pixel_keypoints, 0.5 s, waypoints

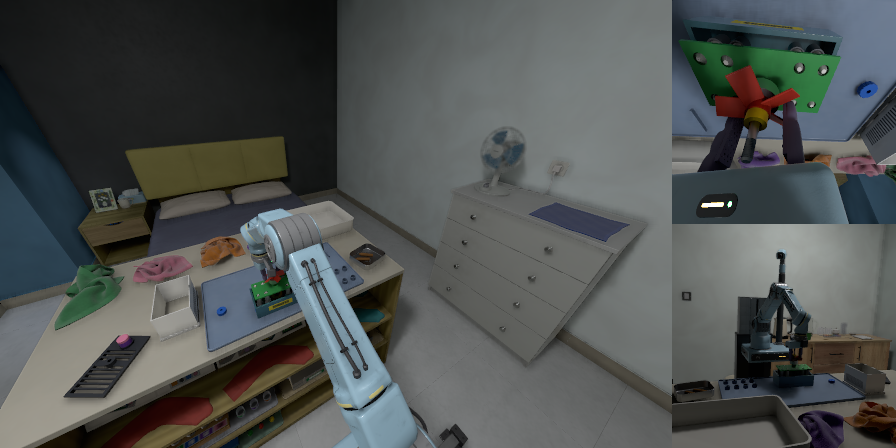R -257 193 839, 0 86 51, -69 37 -63, 47. Base. Camera 729, 0 -86 -50

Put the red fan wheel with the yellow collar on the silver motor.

R424537499438569503420585494 B500500500
